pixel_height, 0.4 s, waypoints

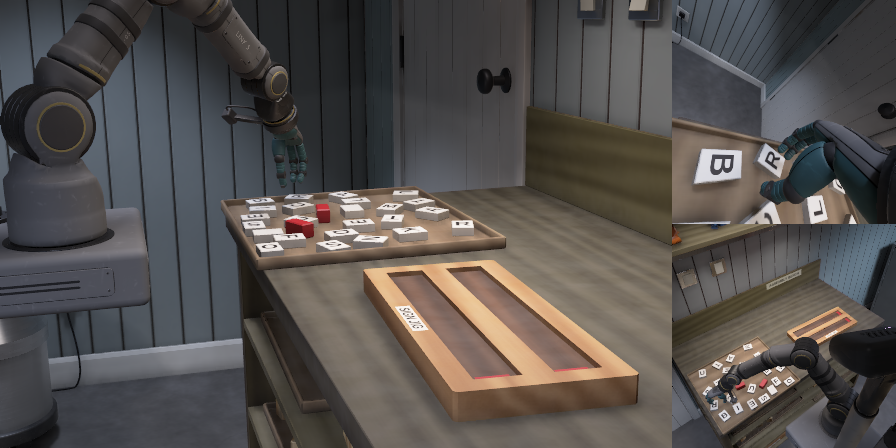R -93 310 1701, 1 100 -2, 39 1 92, 41, tips 12 12 104, 18 66 106, 4 66 105. Base. Camera 369, -1 23 97, 100 3 0

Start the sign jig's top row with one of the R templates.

R297180051501481501501t500500500i500500500m500500500 B500500500
